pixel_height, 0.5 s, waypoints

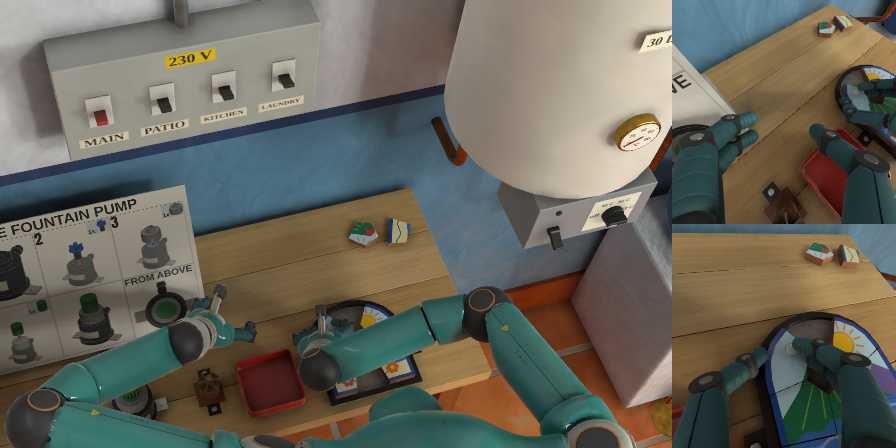R 114 1780 919, 10 71 70, 98 -18 5, 34, tips 0 -27 145, 12 17 144, -12 32 147. L -66 1700 895, 30 74 60, 90 -1 -44, 56, tips 0 37 146, 12 -36 147, -12 -37 147. Base. Camera 1811, 6 84 55, 100 -7 0

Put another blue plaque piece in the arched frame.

R326325047500502500521t500490500i500516502m500508500 L230317110500500500499t500500500i500500500m500500500 B500500500
